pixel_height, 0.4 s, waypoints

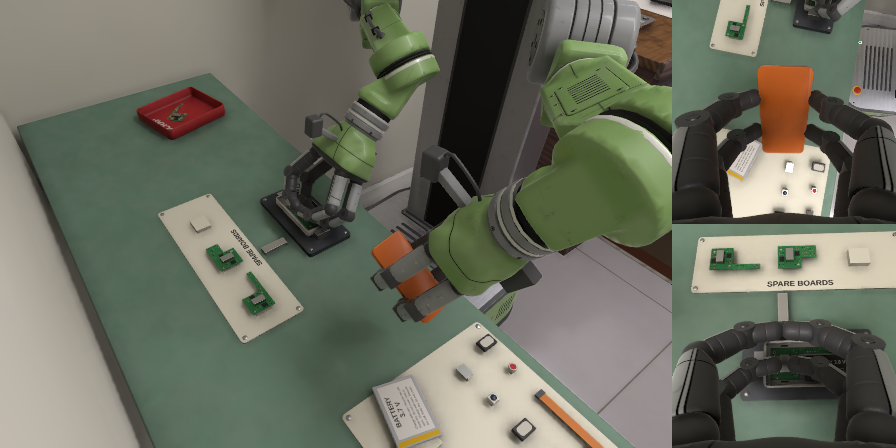R -44 469 511, -55 74 -39, -58 0 81, 0, tips 18 -7 130, 18 6 130, -18 10 132, -18 -10 131. L 85 382 329, -39 84 38, 70 0 71, 40, tips 18 28 147, 18 -28 146, -18 -28 146, -18 28 146. Base. Camera 503, 1 69 73, 100 -1 0

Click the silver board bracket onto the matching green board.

R301217033500500500504t500495500i500505500m500501498r500498498 L413274121499501499485t500487497i501521493m501520494r501481494 B500500500
